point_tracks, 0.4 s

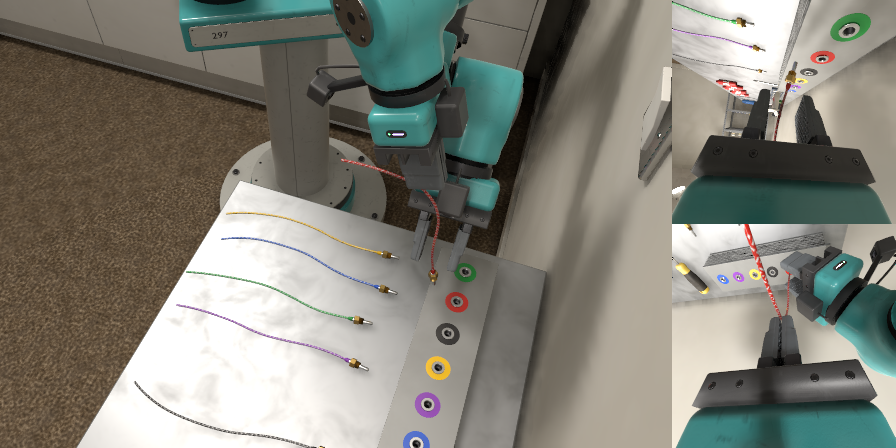R 92 -51 603, 26 71 65, 35 -70 63, 1. L 122 36 719, -24 94 23, 94 28 -19, 34. Camera 739, 1 -59 -81
0: (403.5, 69.8, 0.525)
1: (422.0, 180.1, 0.596)
2: (427.3, 166.6, 0.610)
10: (463.8, 157.0, 0.691)
11: (456.9, 258.9, 0.714)
12: (414.1, 245.9, 0.724)

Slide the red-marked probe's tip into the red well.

0: (403.4, 69.9, 0.525)
1: (421.8, 180.7, 0.596)
2: (427.4, 166.1, 0.610)
10: (462.4, 160.1, 0.689)
11: (453.2, 261.4, 0.713)
12: (414.9, 249.8, 0.722)
